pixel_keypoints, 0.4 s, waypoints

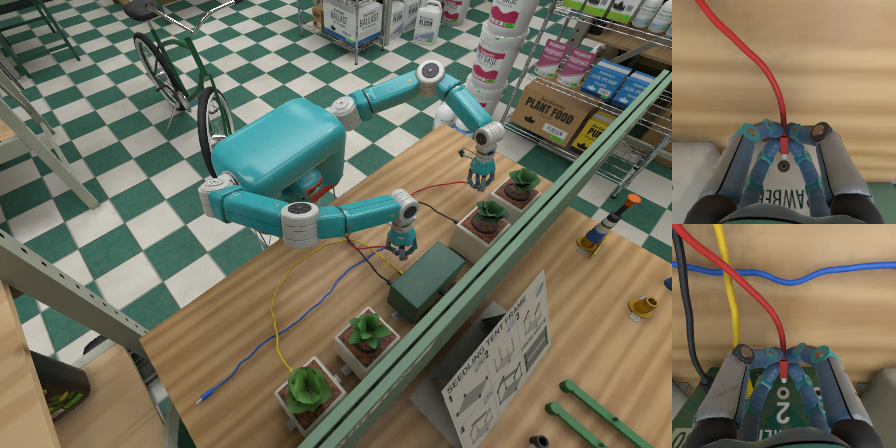R 209 93 1063, 12 68 72, 99 -3 -14, 12, tips 0 -11 121, 10 0 120, 0 14 122, -15 0 122. L 525 -141 1221, 14 69 71, 7 -72 69, 11, tips 0 10 122, 10 0 122, 0 -14 123, -15 0 123. Base. Camera 1791, -3 -59 -80

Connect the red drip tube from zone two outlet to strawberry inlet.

R567508494564546493570545495t500513492i480500487m500476484r525500483 L648404496641442493643447500t500476483i467500472m500535472r535500473
